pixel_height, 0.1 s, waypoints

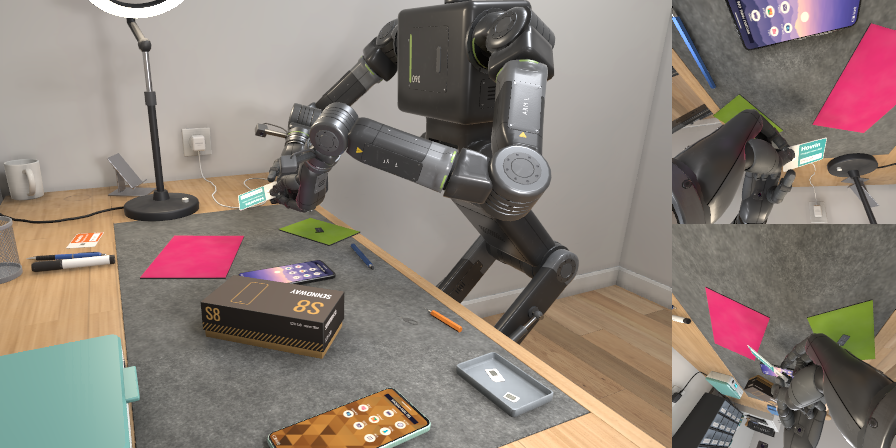R -128 267 1005, -24 4 -97, 3 100 3, 15, tips 15 26 124, 15 69 125, 6 43 72, -10 40 65, -22 41 56. L -116 272 978, -71 22 66, -32 -95 -3, 0, tips 19 -43 124, 17 -52 125, 6 -45 63, -10 -43 56, -22 -41 51. Camera 377, 0 32 95, 100 -1 0

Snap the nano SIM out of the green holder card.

R272187109501500500500t500500500i500498500m500500502r500500501l500500500 L277192106500500500501t502475488i506527485m500500501r501501501l500500500
